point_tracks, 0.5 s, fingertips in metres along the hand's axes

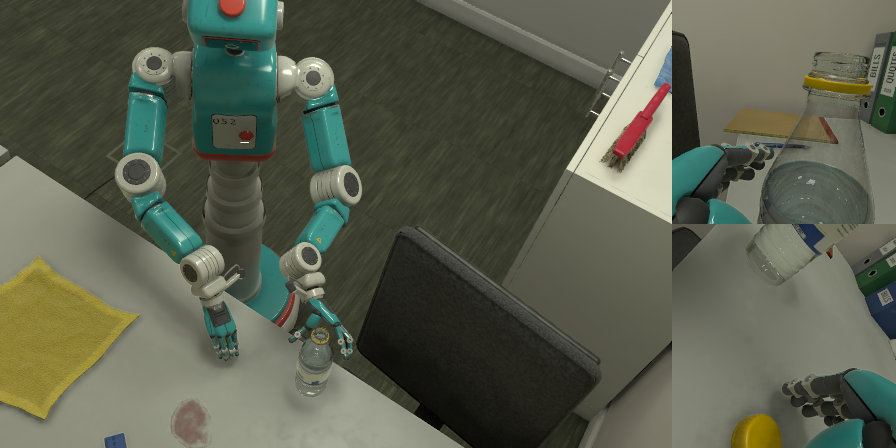R -208 214 1393, -11 59 80, 48 73 -48, 63, tips 10 -8 81, 14 69 82, 3 70 83, -8 70 80, -19 69 68. L -31 222 1290, -28 95 -16, -95 -25 20, 63, tips 10 20 75, 14 -81 77, 3 -82 75, -8 -81 74, -20 -80 59. Camera 2029, 11 -59 -80
0: (224.8, 303.9, 1.298)
1: (216.3, 318.4, 1.413)
2: (234.4, 354.0, 1.373)
3 thumb: (0.010, -0.008, 0.081)
4 index: (0.014, 0.069, 0.082)
5 middle: (0.003, 0.070, 0.083)
6 ring: (-0.008, 0.070, 0.080)
7 little: (-0.019, 0.069, 0.068)
10: (336.4, 283.7, 1.310)
11: (295.1, 342.8, 1.299)
12: (340.0, 356.1, 1.282)
13 thumb: (0.010, 0.020, 0.075)
14 index: (0.014, -0.081, 0.077)
15 middle: (0.003, -0.082, 0.075)
16 ring: (-0.008, -0.081, 0.074)
17 little: (-0.020, -0.080, 0.059)

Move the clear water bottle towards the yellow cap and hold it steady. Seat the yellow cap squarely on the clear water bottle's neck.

0: (224.8, 304.8, 1.300)
1: (216.3, 319.3, 1.416)
2: (234.4, 354.8, 1.376)
10: (334.0, 291.6, 1.304)
11: (292.5, 351.1, 1.293)
12: (337.6, 364.5, 1.277)
13 thumb: (0.010, 0.021, 0.074)
14 index: (0.014, -0.081, 0.075)
15 middle: (0.003, -0.081, 0.076)
17 little: (-0.020, -0.079, 0.059)
